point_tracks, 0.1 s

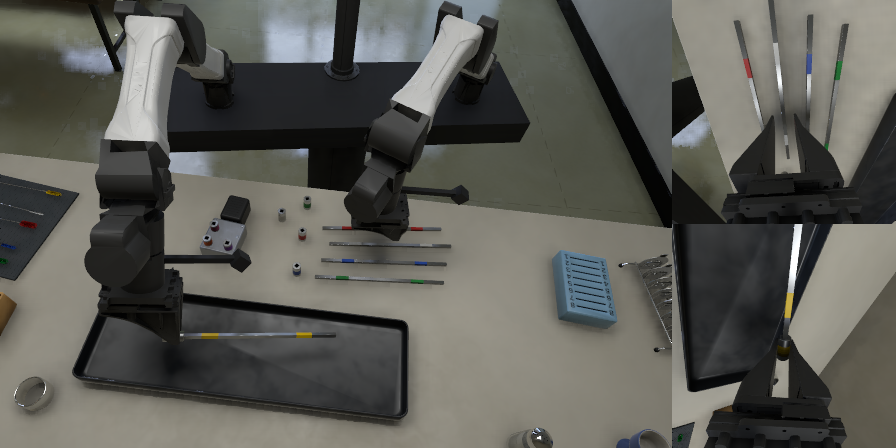R -239 164 651, -15 90 40, 19 43 -88, 15. L 116 14 841, -7 57 82, 2 82 -57, 25. Camera 747, 7 -57 -82
0: (175.4, 263.7, 0.603)
1: (176.4, 325.7, 0.667)
2: (173.4, 340.9, 0.636)
10: (407.9, 190.8, 0.743)
11: (396.1, 240.0, 0.828)
12: (393.8, 220.7, 0.854)

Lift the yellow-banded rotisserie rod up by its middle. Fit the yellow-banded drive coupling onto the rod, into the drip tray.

0: (151.4, 273.9, 0.610)
1: (158.6, 328.0, 0.684)
2: (153.7, 340.1, 0.663)
10: (407.9, 190.7, 0.743)
11: (396.1, 240.0, 0.828)
12: (393.7, 220.7, 0.854)
